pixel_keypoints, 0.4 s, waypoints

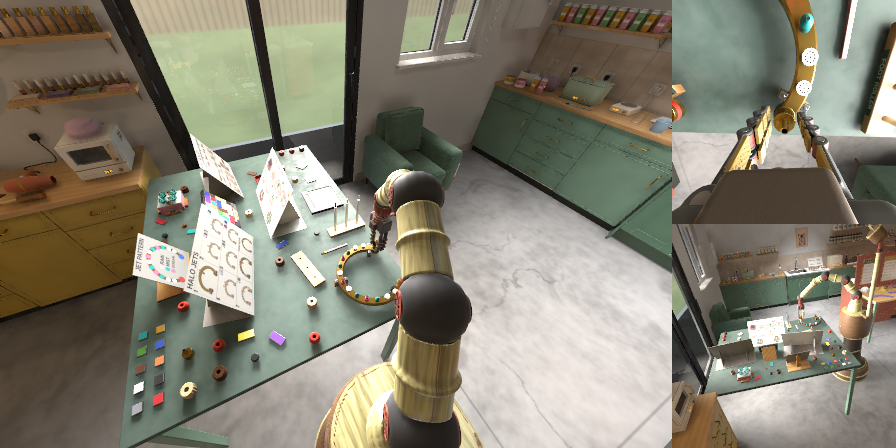R 186 93 1136, 0 69 72, -49 -63 60, 43. Base. Camera 950, 0 -70 -72

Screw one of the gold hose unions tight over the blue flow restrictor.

R542502501545531510532526491 B500500500
